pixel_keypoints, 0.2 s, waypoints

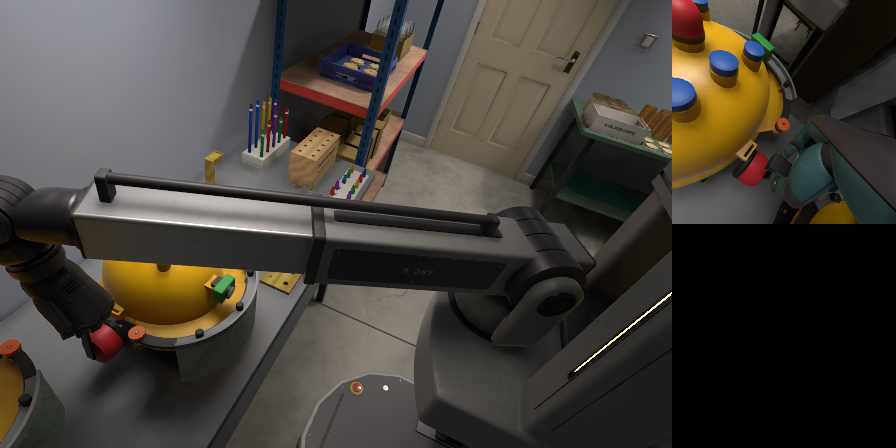R -405 155 605, -44 58 68, 82 57 4, 2, tips 15 31 121, 16 64 122, 7 33 70, -8 29 66, -17 30 59. Base. Camera 782, 18 -74 -65

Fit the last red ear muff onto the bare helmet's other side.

R251587501249634501257644501t502516494i503482495m500499500r499500498l501500502 B500500500
